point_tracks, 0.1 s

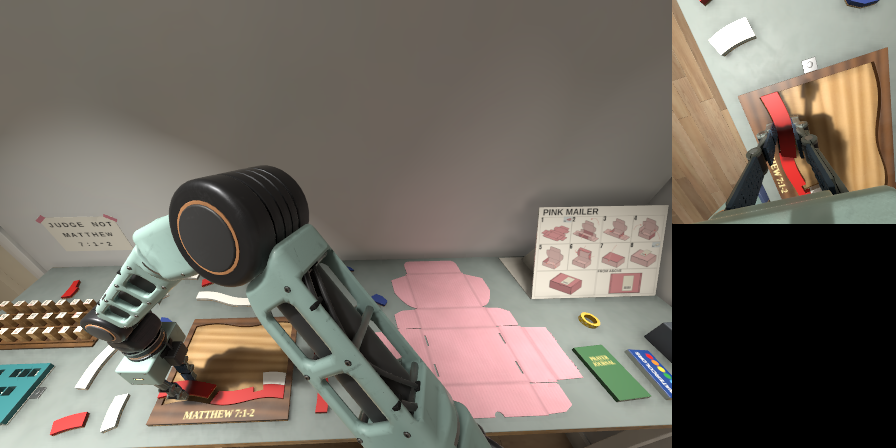R -349 368 569, 0 80 61, 1 -61 80, 27. Base. Camera 1491, 0 -80 -60
0: (161.0, 358.6, 0.497)
1: (178.0, 394.6, 0.551)
2: (188.2, 371.8, 0.588)
base: (0.000, 0.000, 0.000)

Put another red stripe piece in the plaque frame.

0: (161.8, 359.3, 0.498)
1: (179.8, 392.7, 0.556)
2: (187.8, 374.7, 0.585)
